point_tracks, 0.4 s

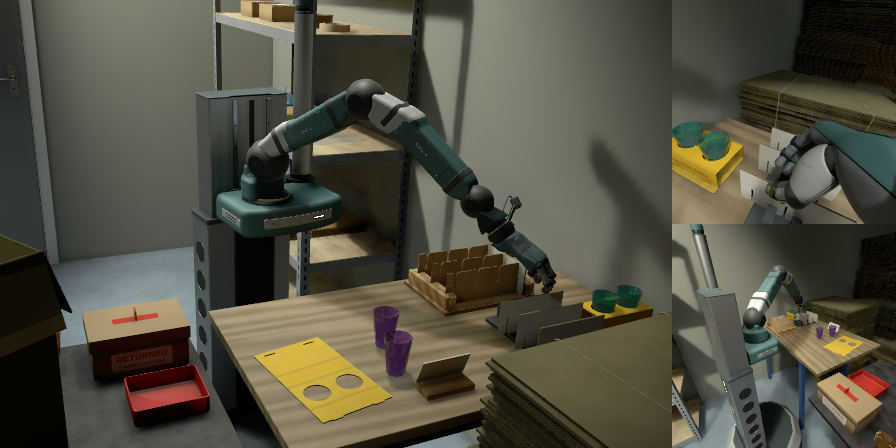R 469 132 1556, 44 74 50, 41 33 -85, 20, tips 15 29 124, 21 65 125, 4 64 126. Base. Camera 760, 4 -94 -34
0: (525.4, 242.4, 1.496)
1: (535.5, 277.5, 1.573)
2: (547.4, 284.5, 1.539)
3: (0.015, 0.029, 0.124)
4: (0.021, 0.065, 0.125)
5: (0.004, 0.064, 0.126)
base: (0.000, 0.000, 0.000)

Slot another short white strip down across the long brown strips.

0: (523.4, 258.9, 1.507)
1: (533.4, 292.9, 1.584)
2: (545.2, 300.3, 1.550)
